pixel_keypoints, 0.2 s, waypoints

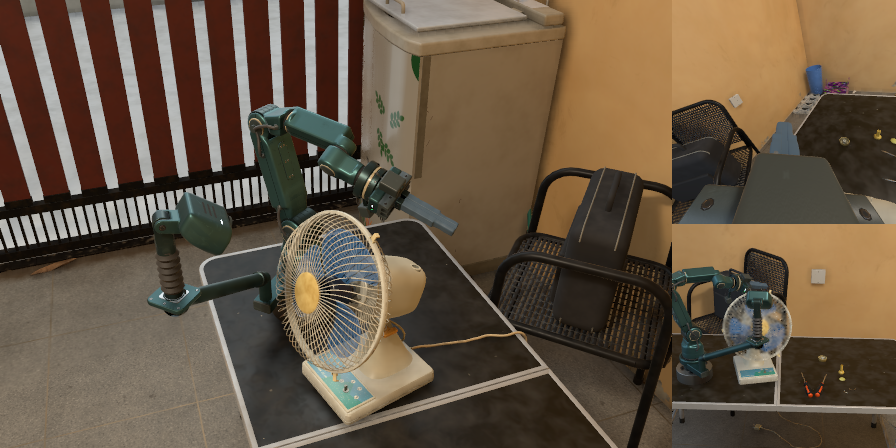R 191 5 1096, 83 50 -24, -55 72 -42, 0. Camera 947, 0 -84 -55

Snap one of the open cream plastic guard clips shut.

R552457492616495469608512469
